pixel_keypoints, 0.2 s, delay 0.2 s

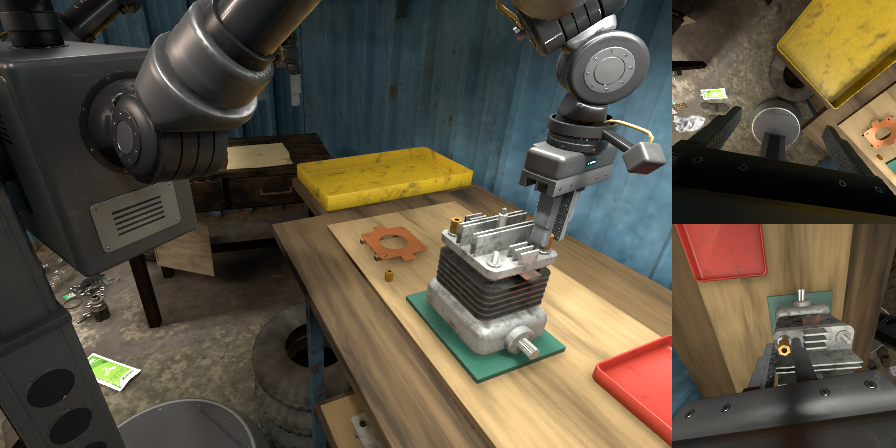R 284 12 522, 0 88 48, -87 24 -43, 22. L -147 -320 992, 0 88 48, 80 29 -53, 110. Camera 1297, 0 -88 -48

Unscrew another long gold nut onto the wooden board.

R740362484722491483703501488 L438234500460315500424306500
